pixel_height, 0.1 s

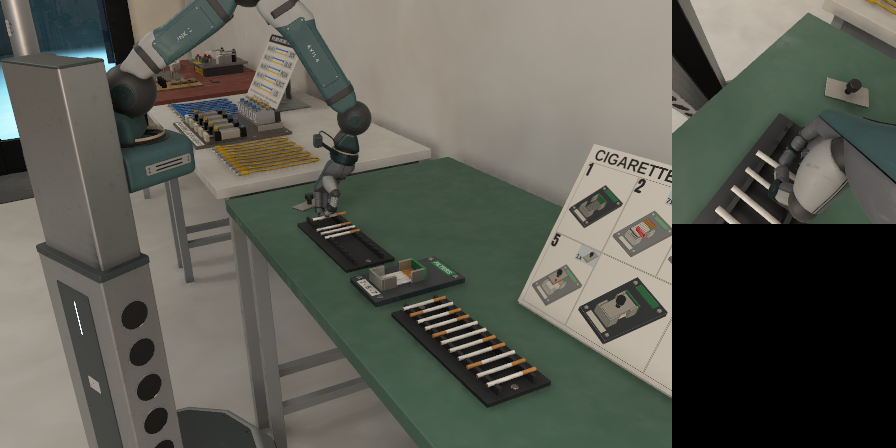R -54 557 1369, -5 81 -58, -45 50 74, 0, tips 18 38 107, 19 54 108, 7 44 69. Base. Camera 590, -2 38 92, 100 6 0

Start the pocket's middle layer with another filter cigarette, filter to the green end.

R325215042500500500501t500502498i500497498m500500500 B500500500
